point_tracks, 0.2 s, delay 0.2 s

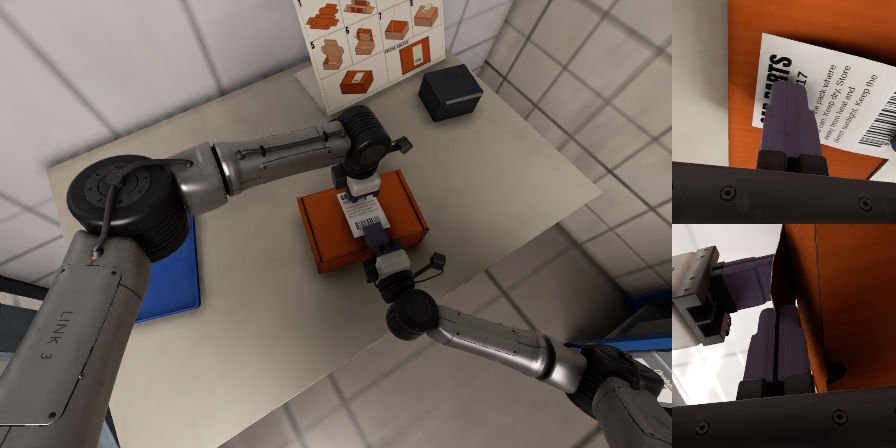R 74 15 626, -32 -82 48, 3 49 87, 0. L 41 -66 657, 0 41 91, 31 87 -39, 0. Base. Head -6 66. Camera 677, 0 -41 -91
0: (397.4, 286.0, 0.569)
1: (372.6, 228.1, 0.617)
2: (371.9, 233.0, 0.635)
10: (358.5, 156.5, 0.548)
11: (356.2, 195.4, 0.653)
12: (353.0, 187.4, 0.661)
base: (0.000, 0.000, 0.000)
head: (-0.107, 1.150)

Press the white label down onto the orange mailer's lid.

0: (397.4, 286.0, 0.567)
1: (372.8, 226.2, 0.610)
2: (371.6, 234.5, 0.640)
10: (358.4, 161.9, 0.562)
11: (356.2, 199.0, 0.667)
12: (353.1, 191.1, 0.675)
